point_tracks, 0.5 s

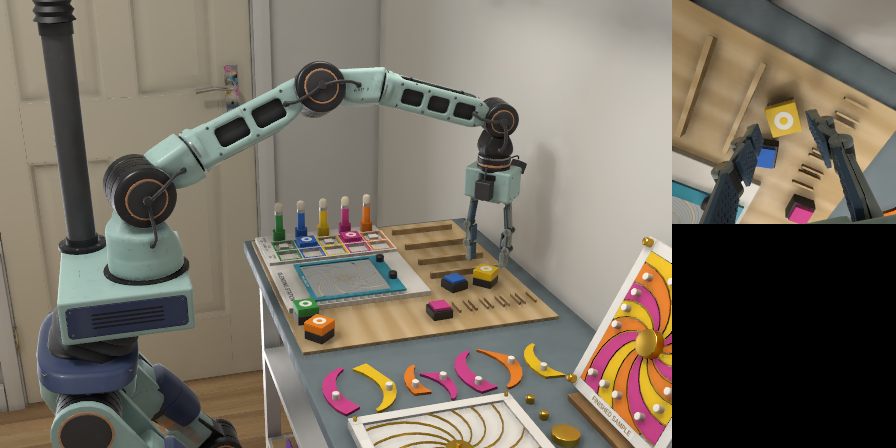R 306 58 1663, 0 93 37, 84 20 -50, 56. Base. Camera 747, 0 -93 -37
0: (490.4, 195.8, 1.619)
1: (468.9, 247.5, 1.682)
2: (503.9, 255.7, 1.644)
base: (0.000, 0.000, 0.000)

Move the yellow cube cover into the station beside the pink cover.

0: (489.6, 203.0, 1.626)
1: (468.5, 254.3, 1.689)
2: (503.3, 262.5, 1.651)
